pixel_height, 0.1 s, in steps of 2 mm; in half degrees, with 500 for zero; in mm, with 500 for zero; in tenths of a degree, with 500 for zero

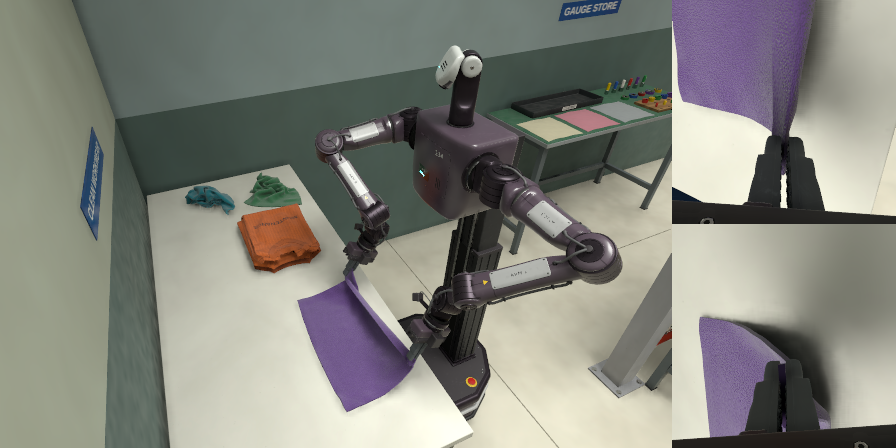R 12 1031 1090, -49 86 -12, 78 50 38, 3. L 190 1015 725, -40 90 -17, 83 43 35, 4. Base. Camera 1921, -2 60 80, 100 3 0

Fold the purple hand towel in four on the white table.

R344270449502501495498 L409354457502500496498 B500500500
